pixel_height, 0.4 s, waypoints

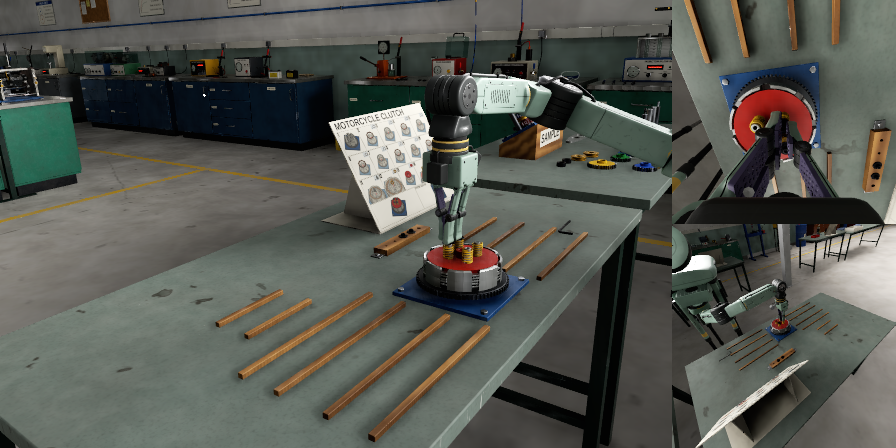R 191 351 991, 0 100 0, -69 0 72, 5. Base. Camera 468, -1 31 95, 100 4 0

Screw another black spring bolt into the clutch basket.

R448231117500612500501 B500500500
